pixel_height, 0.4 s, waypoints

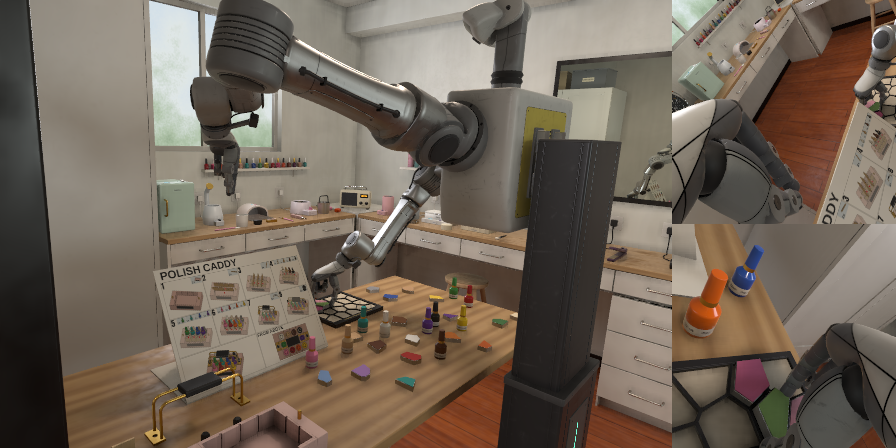R -26 549 1435, -3 100 0, -100 -3 3, 26, tips 14 21 134, 16 78 135, 7 48 68, -11 46 60. L -248 129 1059, 0 100 3, 6 3 -100, 0, tips 17 -41 134, 20 -53 135, 7 -47 74, -11 -44 65. Base. Camera 579, 1 19 98, 100 -3 0

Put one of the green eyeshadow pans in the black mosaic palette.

R322302028500500500501t500500499i500501500m500500500r500499501 L229188450t501497499i500497500m500500500r500500500 B500500500
